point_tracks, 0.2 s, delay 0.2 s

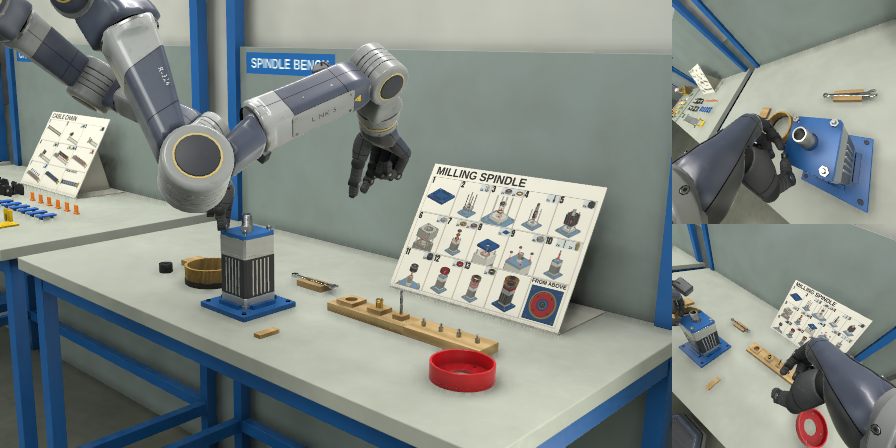R 39 -60 1303, -30 88 38, 49 -19 85, 12, tips 15 28 125, 15 66 125, 6 44 74, -10 40 66, -21 39 60. L -226 15 1606, 0 97 22, 2 22 -97, 5, tips 18 -33 106, 18 -62 109, 6 -43 69, -10 -40 61, -22 -39 55. Base. Camera 1382, 1 -98 -22
0: (383.0, 118.6, 1.258)
1: (354.5, 187.8, 1.289)
2: (363.5, 184.9, 1.316)
3: (0.015, 0.028, 0.125)
4: (0.015, 0.066, 0.125)
5: (0.006, 0.044, 0.074)
6: (-0.010, 0.040, 0.066)
7: (-0.021, 0.039, 0.060)
10: (221.7, 171.5, 1.580)
11: (222.6, 231.7, 1.594)
12: (224.0, 228.8, 1.619)
13: (0.018, -0.033, 0.106)
14: (0.018, -0.062, 0.109)
15: (0.006, -0.043, 0.069)
16: (-0.010, -0.040, 0.061)
17: (-0.022, -0.039, 0.055)
base: (0.000, 0.000, 0.000)

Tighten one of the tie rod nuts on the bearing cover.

0: (382.9, 118.8, 1.258)
1: (354.6, 188.0, 1.289)
2: (363.4, 185.0, 1.316)
5: (0.006, 0.044, 0.075)
7: (-0.021, 0.039, 0.059)
10: (222.2, 172.0, 1.577)
11: (227.1, 231.6, 1.598)
12: (220.3, 230.1, 1.610)
14: (0.018, -0.057, 0.108)
15: (0.006, -0.043, 0.074)
16: (-0.010, -0.040, 0.066)
17: (-0.021, -0.039, 0.059)
